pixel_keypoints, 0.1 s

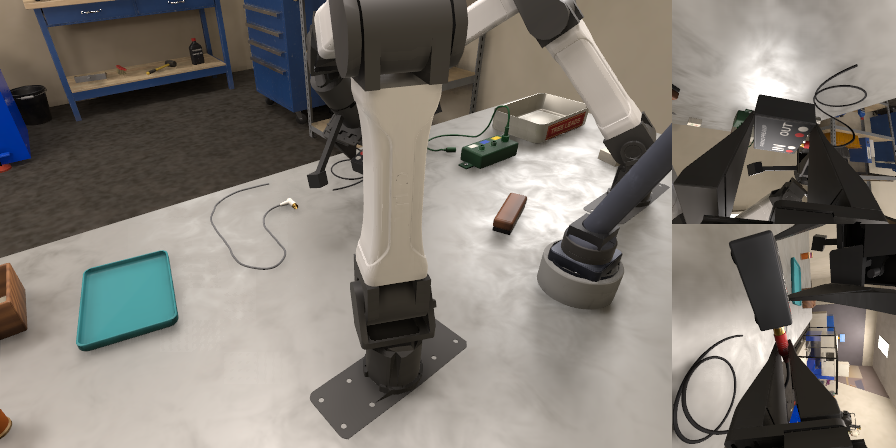R 55 -170 859, -65 64 -41, -21 -67 -72, 10. L 51 -112 783, 44 32 84, -75 -39 54, 59. Camera 437, -4 -83 -56

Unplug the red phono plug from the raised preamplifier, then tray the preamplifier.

R562308493526366496525354503 L500333495512383492542402500
